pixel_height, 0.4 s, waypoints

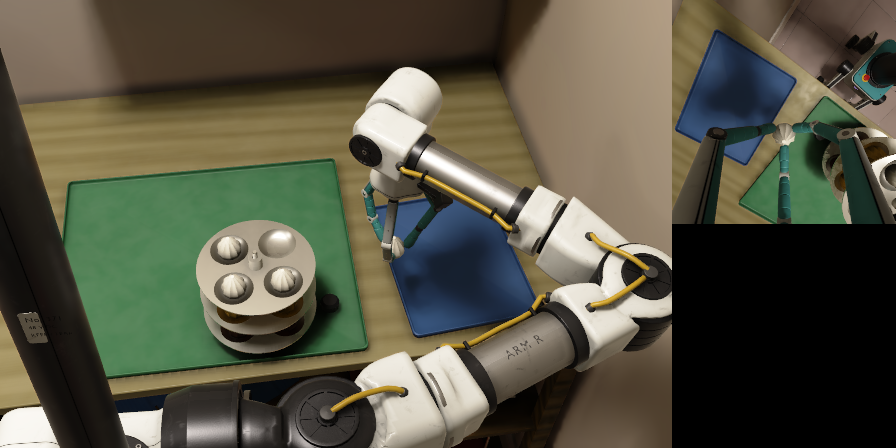R 97 1027 827, 1 100 0, -97 1 -24, 30, tips 0 -21 199, 18 10 199, -19 12 199. Base. Camera 1164, 0 76 65, 100 -1 0

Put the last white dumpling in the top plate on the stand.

R321228179500482501485t500504499i495495498m503497499 B500500500
